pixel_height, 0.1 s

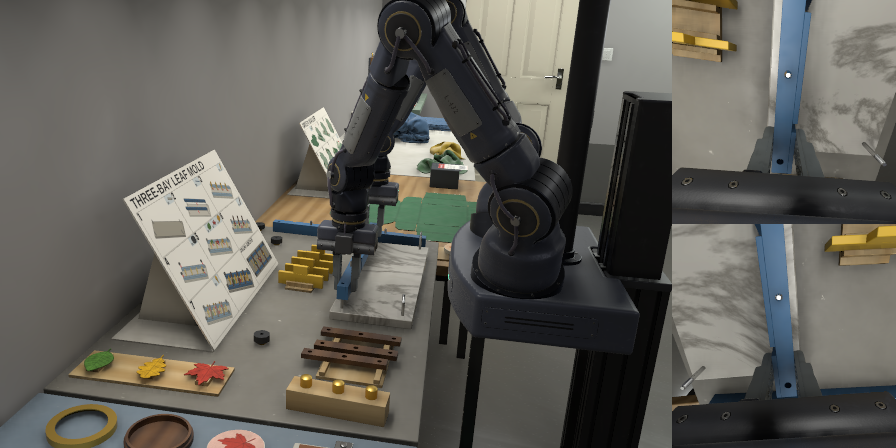R 107 507 1508, 0 100 -1, -98 0 21, 22. L 36 507 1175, 0 100 -1, 98 0 -21, 22. Base. Camera 570, 1 31 95, 100 -3 0

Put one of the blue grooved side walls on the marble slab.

R371231059500501500479 L345285059500501500478 B500500500
